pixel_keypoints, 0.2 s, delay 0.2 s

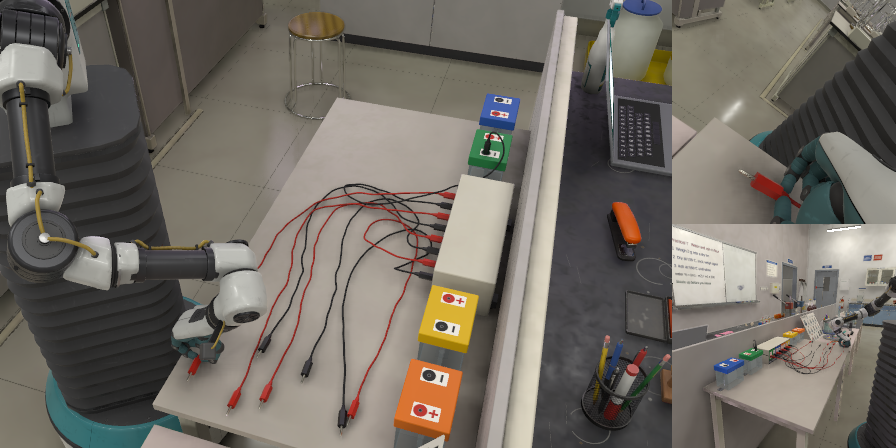R -256 253 1226, 0 74 67, -95 -21 24, 0, tips 18 36 106, 19 53 107, 7 45 63, -10 42 56, -22 41 51. Base. Camera 1019, 0 -74 -67

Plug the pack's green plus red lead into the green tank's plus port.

R368596487385663488377657490t501505498i500495498m500501499r500500500l501500500 B500500500
